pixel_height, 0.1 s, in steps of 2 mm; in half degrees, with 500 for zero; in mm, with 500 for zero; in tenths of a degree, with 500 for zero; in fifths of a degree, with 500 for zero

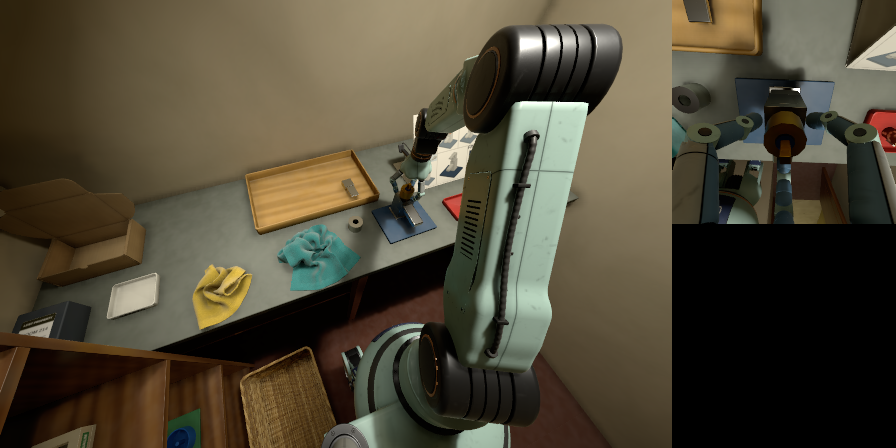R 250 588 538, 0 100 0, 99 0 -12, 57, tips 0 -36 146, 32 18 146, -32 18 147. Base. Head -18 56. Camera 1544, 0 83 56, 100 0 0

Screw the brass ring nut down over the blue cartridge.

R406189478500444499501t500500500i500500500m500500500 B500500500
